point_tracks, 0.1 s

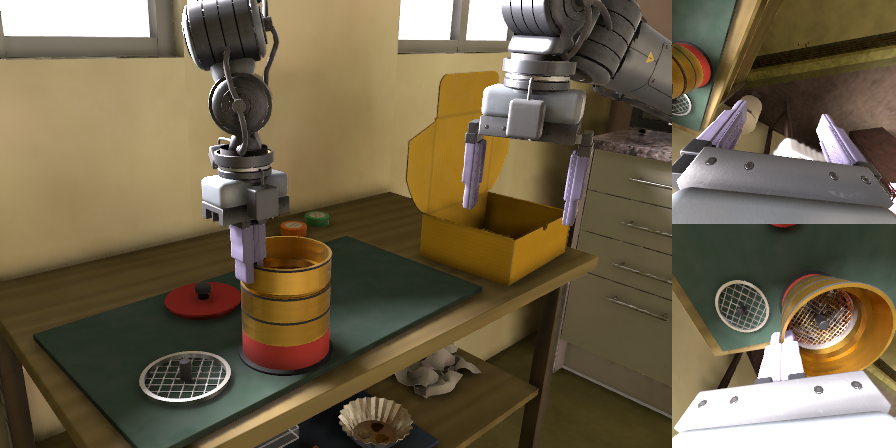R -109 58 734, 0 95 30, 75 -19 63, 4. L 199 -22 634, -3 94 33, 89 18 -41, 94. Camera 444, 3 -94 -33
0: (244.3, 176.0, 0.699)
1: (240.5, 271.5, 0.727)
2: (256.4, 266.9, 0.742)
10: (534.2, 90.0, 0.595)
11: (573.8, 211.1, 0.610)
12: (466.4, 194.3, 0.657)

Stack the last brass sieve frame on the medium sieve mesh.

0: (245.1, 179.2, 0.700)
1: (242.6, 274.0, 0.729)
2: (256.0, 270.1, 0.742)
10: (534.0, 90.0, 0.595)
11: (573.6, 211.1, 0.610)
12: (466.2, 194.2, 0.658)
